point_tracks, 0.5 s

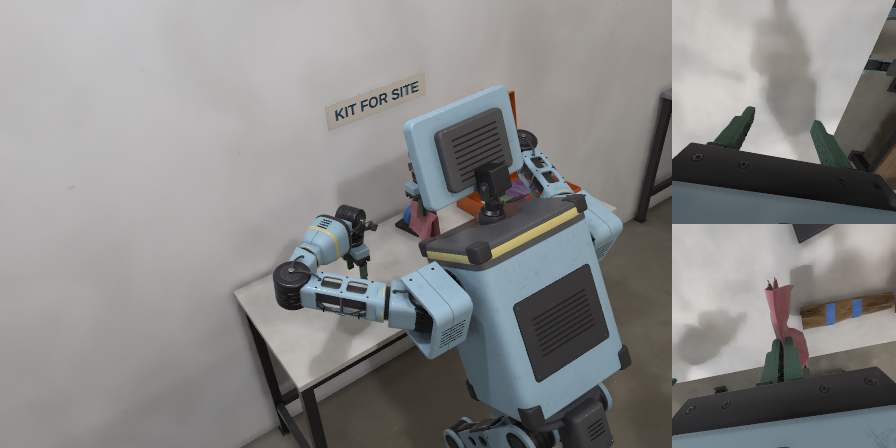R 294 -42 1741, 14 82 56, 86 -38 35, 4. L 67 153 1652, 12 82 56, 47 45 -76, 76. Base. Camera 1213, -13 -82 -56
0: (422.0, 179.2, 1.675)
1: (420.8, 211.8, 1.737)
2: (426.4, 209.2, 1.745)
10: (352.4, 241.1, 1.585)
11: (363.9, 279.7, 1.616)
12: (348.8, 263.7, 1.689)
base: (0.000, 0.000, 0.000)

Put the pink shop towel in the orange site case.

0: (422.0, 179.1, 1.675)
1: (420.5, 211.9, 1.737)
2: (426.8, 209.0, 1.746)
10: (352.4, 241.0, 1.585)
11: (364.0, 279.6, 1.616)
12: (348.8, 263.6, 1.689)
base: (0.003, -0.088, -0.002)
